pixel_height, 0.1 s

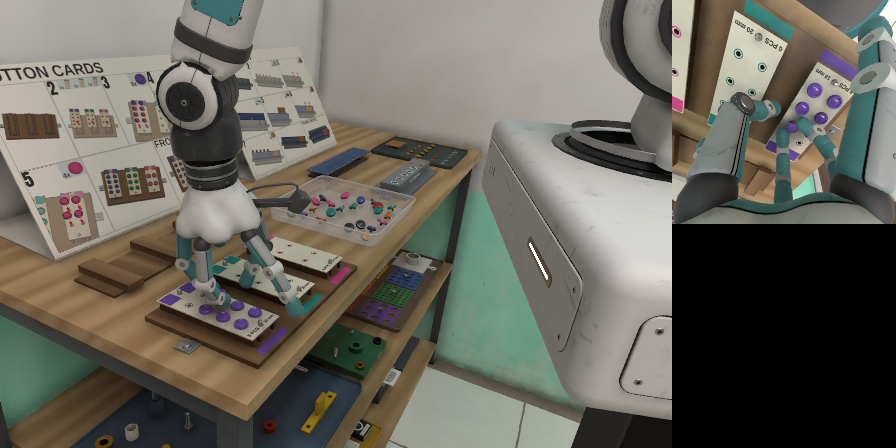R -110 349 558, 11 99 8, -79 14 -60, 29, tips 0 -20 145, 104 -34 136, 15 18 146, -15 18 146, -104 -34 137. Base. Camera 393, 3 41 91, 100 -8 0

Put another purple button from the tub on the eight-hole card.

R230285042500500500497t500500500i500500500m497499499r503499499l500500500
